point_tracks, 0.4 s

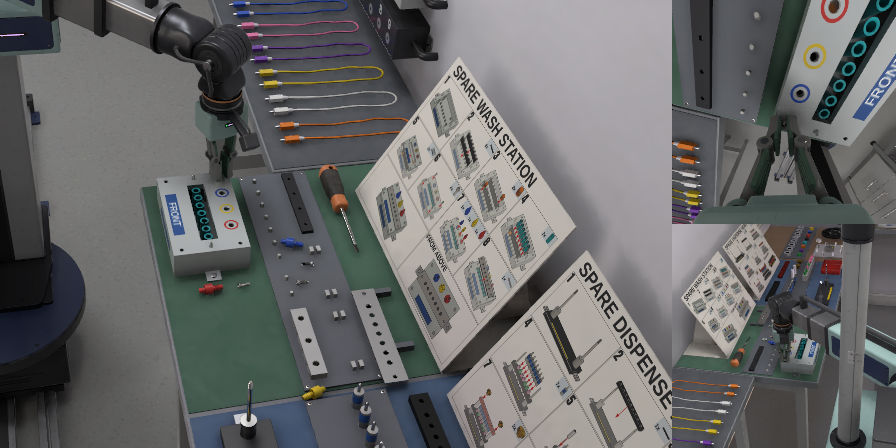R -193 -92 1704, -9 75 66, -82 33 -47, 7. Base. Camera 1137, 9 -74 -66
0: (220.9, 109.6, 1.624)
1: (227.1, 165.8, 1.710)
2: (212.8, 170.8, 1.697)
base: (0.000, 0.000, 0.000)

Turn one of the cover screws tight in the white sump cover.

0: (220.5, 109.3, 1.625)
1: (224.6, 170.1, 1.701)
2: (214.3, 166.0, 1.707)
